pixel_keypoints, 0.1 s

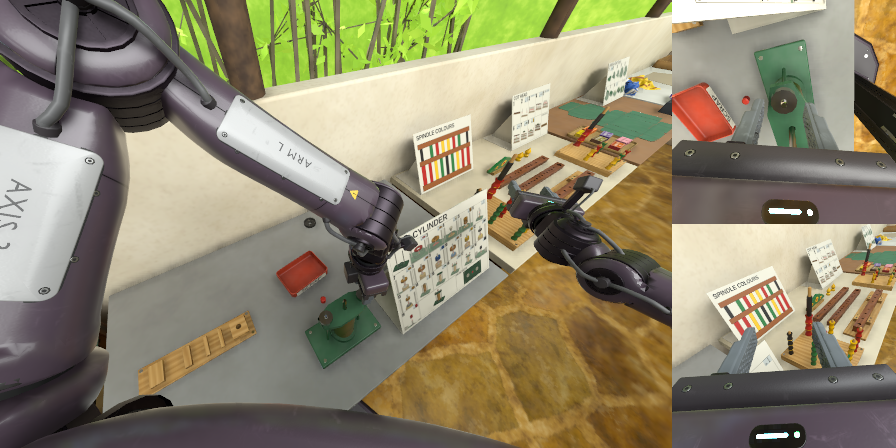R 477 -86 555, 34 -57 75, 94 25 -23, 61. L 64 155 530, 1 67 74, 25 72 -65, 43. Base. Camera 710, 0 -67 -74

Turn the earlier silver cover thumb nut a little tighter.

R708486499 L529549459532610469517577463 B500500500
